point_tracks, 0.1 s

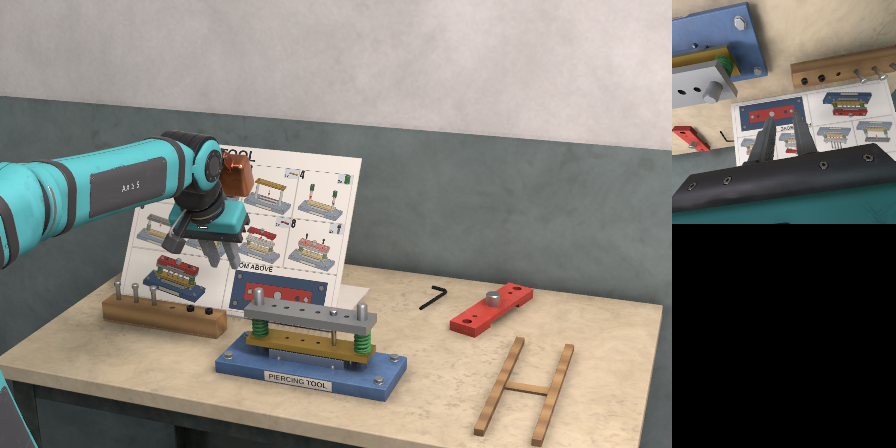R -179 57 1650, 16 66 74, -96 -8 28, 24. Camera 776, -1 -94 -35
0: (204.3, 208.3, 1.562)
1: (236.3, 259.5, 1.644)
2: (210.7, 257.1, 1.656)

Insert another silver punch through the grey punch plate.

0: (168.0, 206.1, 1.602)
1: (199.4, 256.0, 1.685)
2: (174.3, 253.7, 1.696)
